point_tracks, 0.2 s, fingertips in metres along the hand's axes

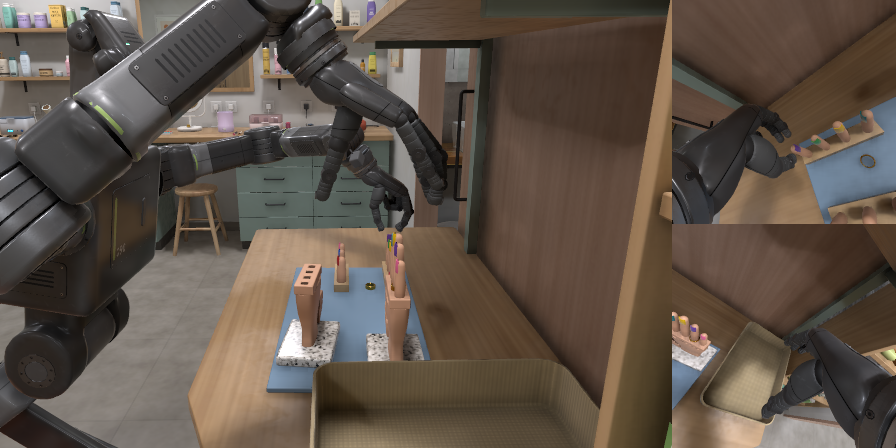R 45 -37 557, 1 96 29, 100 0 -5, 96, tips 15 -12 123, 21 106 124, 4 106 125, -13 107 122, -28 104 102. L 123 3 1171, 1 95 30, -100 3 -6, 26, tips 15 -26 124, 24 -68 125, 6 -67 125, -10 -40 66, -21 -39 60. Camera 475, -1 -95 -30
0: (377.4, 73.9, 0.522)
1: (322.8, 189.4, 0.560)
2: (430.2, 189.1, 0.554)
3 thumb: (0.015, -0.012, 0.123)
4 index: (0.021, 0.106, 0.124)
5 middle: (0.004, 0.106, 0.125)
6 ring: (-0.013, 0.107, 0.122)
7 little: (-0.028, 0.104, 0.102)
10: (390.5, 172.3, 1.135)
11: (379.2, 224.5, 1.169)
12: (399.2, 223.9, 1.172)
13 thumb: (0.015, -0.026, 0.124)
14 index: (0.024, -0.068, 0.125)
15 middle: (0.006, -0.067, 0.125)
16 ring: (-0.010, -0.040, 0.066)
17 little: (-0.021, -0.039, 0.060)

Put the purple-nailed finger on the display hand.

0: (377.6, 74.1, 0.522)
1: (322.8, 189.5, 0.560)
2: (430.3, 189.4, 0.554)
10: (390.4, 173.9, 1.136)
11: (379.0, 226.0, 1.170)
12: (399.2, 225.4, 1.173)
15 middle: (0.007, -0.068, 0.125)
